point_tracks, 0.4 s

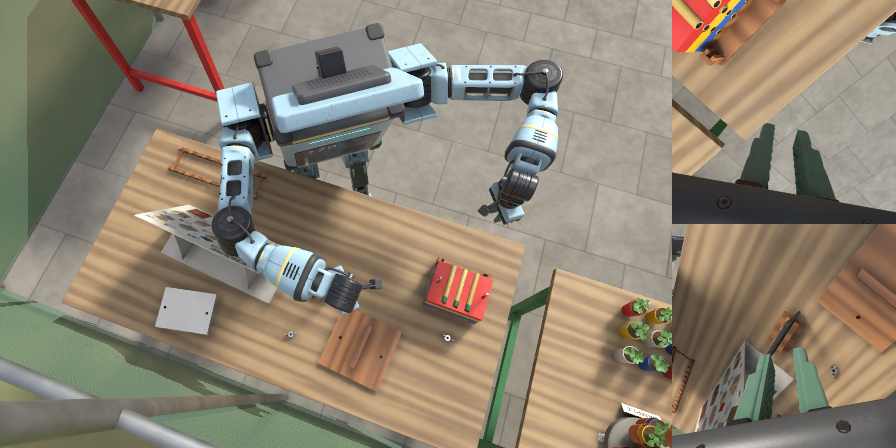R 9 168 1259, -4 7 100, 40 91 -5, 20. L 471 -27 1390, 3 35 94, -26 -90 34, 20. Base. Camera 1540, -3 -33 -94
0: (340.6, 289.4, 1.139)
1: (335.5, 279.3, 1.260)
2: (341.5, 293.1, 1.258)
10: (507.9, 197.5, 1.278)
11: (492.6, 207.7, 1.397)
12: (497.7, 219.8, 1.383)
base: (0.000, 0.000, 0.000)

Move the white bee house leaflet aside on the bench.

0: (340.7, 289.1, 1.139)
1: (335.5, 279.1, 1.260)
2: (341.4, 292.7, 1.258)
10: (507.9, 197.2, 1.278)
11: (492.6, 207.5, 1.397)
12: (497.7, 219.6, 1.384)
base: (-0.020, -0.047, -0.245)
